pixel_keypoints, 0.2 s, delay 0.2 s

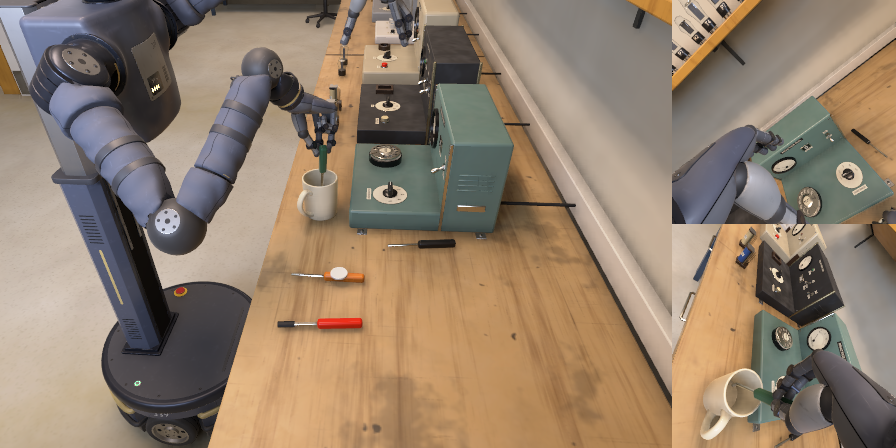R -35 -158 1001, 23 86 45, 59 -50 64, 1, tips 18 38 123, 22 50 122, 3 58 125, -10 43 56, -22 42 51. L 76 -363 933, 1 80 60, -100 -4 7, 96, tips 15 12 123, 21 -106 124, 4 -106 125, -13 -107 122, -28 -104 102. Camera 655, -1 -80 -60

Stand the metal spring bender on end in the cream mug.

R469330524481413525485408521t496509497i500499499m501490495r500499500l501499501 L540131500
